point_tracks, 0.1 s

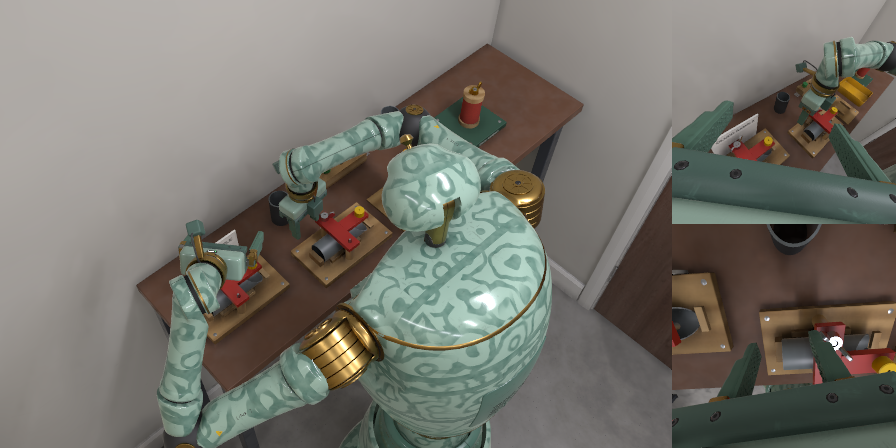R -71 1 1642, 2 58 81, 62 -65 45, 56. L -205 22 1348, 13 -45 88, 99 10 -10, 110. Base. Camera 1440, -1 -58 -81
0: (301.5, 191.5, 1.544)
1: (293.8, 234.2, 1.625)
2: (314.6, 213.1, 1.659)
10: (209.2, 266.4, 1.242)
11: (260.9, 237.8, 1.341)
12: (194.2, 231.0, 1.354)
base: (0.000, 0.000, 0.000)

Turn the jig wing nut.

0: (306.5, 181.0, 1.562)
1: (298.4, 223.7, 1.642)
2: (318.9, 203.1, 1.677)
10: (209.1, 266.2, 1.242)
11: (260.8, 237.7, 1.342)
12: (194.2, 230.8, 1.354)
